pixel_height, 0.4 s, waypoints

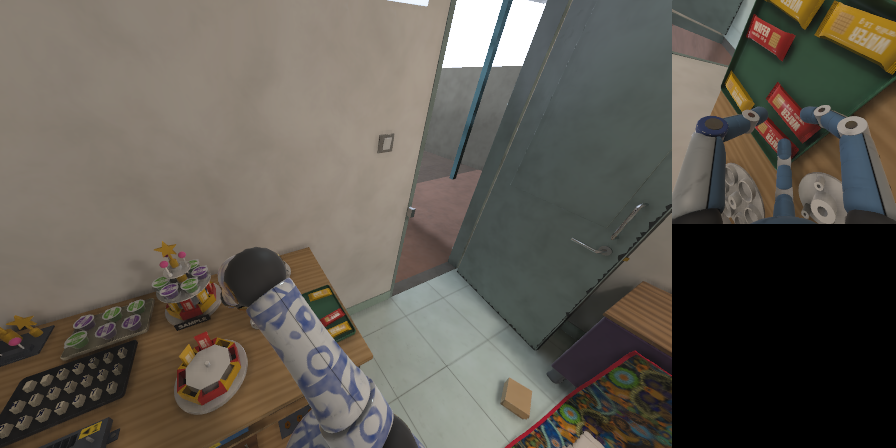R -153 718 499, 52 79 33, -66 61 -43, 44, tips 0 -30 147, 26 15 147, -26 15 147. Base. Camera 771, 0 56 83, 100 -1 0

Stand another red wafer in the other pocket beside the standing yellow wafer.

R293315027500502500501t500500500i500500500m500499500
